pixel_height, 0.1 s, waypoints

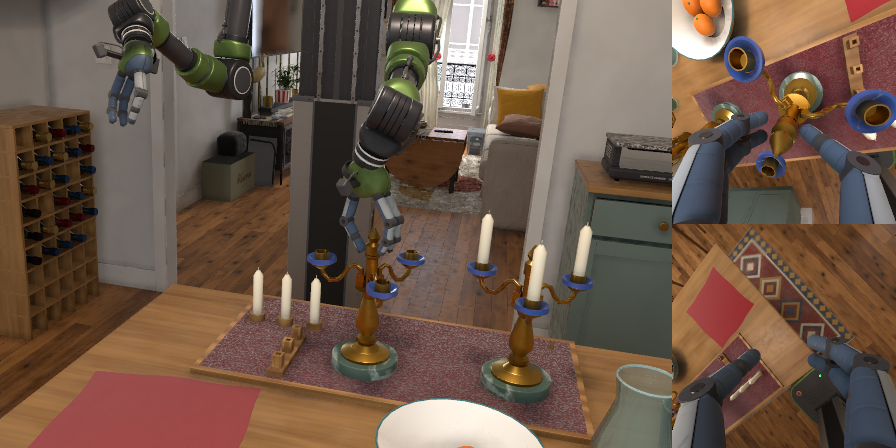R -411 215 1347, -13 94 -32, -63 17 76, 51, tips 0 -35 145, 12 33 146, -12 33 146. L 87 382 1124, 16 98 -13, -77 21 60, 35, tips 0 27 145, 12 -26 147, -12 -25 147. Base. Camera 632, 2 30 96, 100 -6 0

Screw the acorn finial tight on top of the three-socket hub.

R124116417500500500499t500500500i500499500m500499500 L371242251501373501499t500499500i500500500m500499500 B500500500
